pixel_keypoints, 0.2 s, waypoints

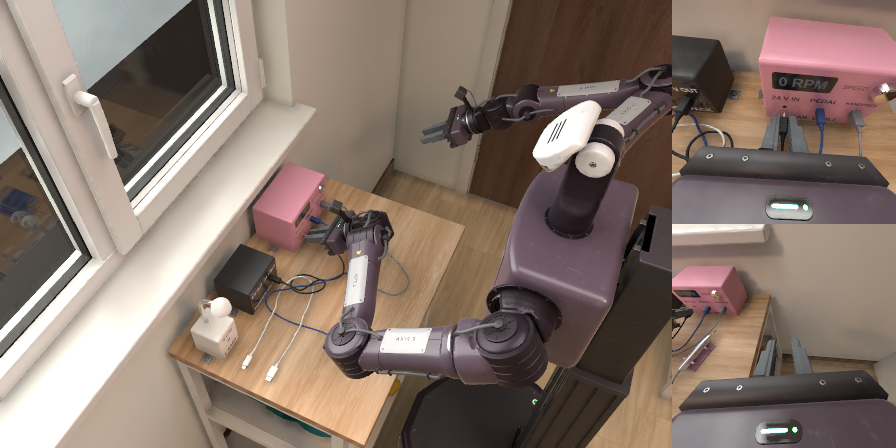R 240 -234 1675, -78 19 59, 29 -74 61, 22. L -58 30 1603, -73 9 68, 44 -69 57, 12. Base. Camera 1309, -1 -64 -77

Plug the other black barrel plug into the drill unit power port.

R629348500 L510509501477511499473519503 B500500500
